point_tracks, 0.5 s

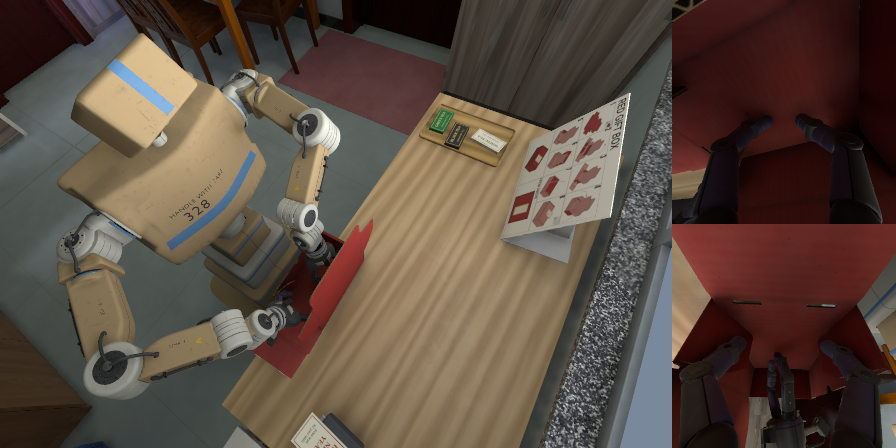R -94 228 931, 36 -2 93, -85 -42 32, 88, tips 0 -53 146, 0 51 147. L -19 155 986, 23 58 78, 77 -60 22, 25, tips 0 21 146, 0 -21 146. Base. Camera 962, -10 -45 -89
0: (281.2, 313.6, 0.819)
1: (318.0, 311.2, 0.914)
2: (287.6, 292.6, 0.948)
3: (0.000, -0.053, 0.146)
4: (0.000, 0.051, 0.147)
10: (318.3, 253.8, 0.893)
11: (334.5, 268.9, 0.991)
12: (323.1, 278.3, 0.981)
13: (0.000, 0.021, 0.146)
14: (0.000, -0.021, 0.146)
base: (0.000, 0.000, 0.000)

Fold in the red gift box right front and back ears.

0: (283.9, 309.6, 0.824)
1: (321.0, 307.9, 0.918)
2: (289.4, 288.8, 0.954)
3: (0.000, -0.055, 0.146)
4: (0.000, 0.056, 0.147)
10: (318.6, 254.3, 0.897)
11: (335.0, 269.0, 0.996)
12: (323.0, 278.9, 0.985)
14: (0.000, -0.023, 0.148)
